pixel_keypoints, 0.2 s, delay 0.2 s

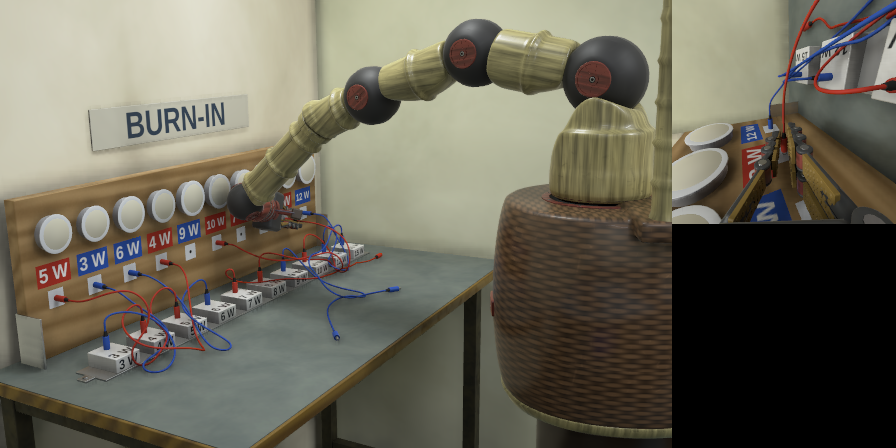R -111 -11 1977, 32 14 94, -14 99 -10, 10. Base. Camera 1309, -3 -98 -22

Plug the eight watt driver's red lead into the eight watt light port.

R432479501450484501450495502 B500500500
